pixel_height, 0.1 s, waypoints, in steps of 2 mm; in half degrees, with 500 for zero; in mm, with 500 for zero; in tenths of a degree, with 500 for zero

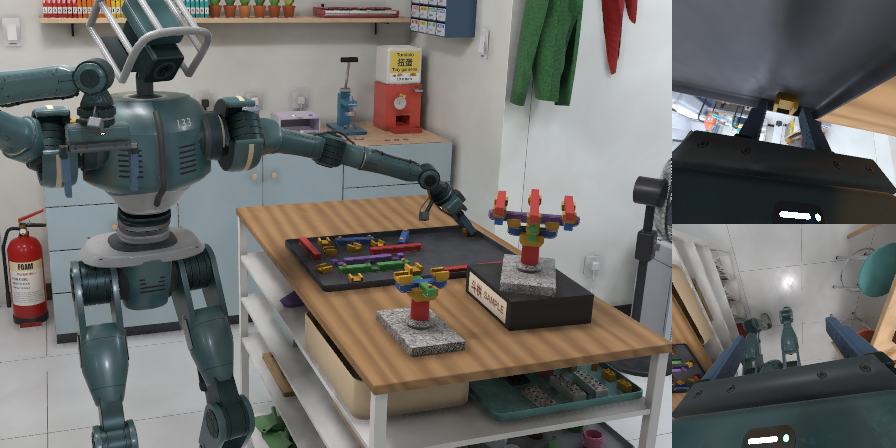R -434 408 1546, 0 100 0, -90 0 -44, 110. L 395 720 2351, 62 76 19, -30 1 95, 45. Base. Camera 1551, 1 29 96, 100 -2 0

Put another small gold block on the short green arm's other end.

R100186572 L466229411499500501500 B500500500
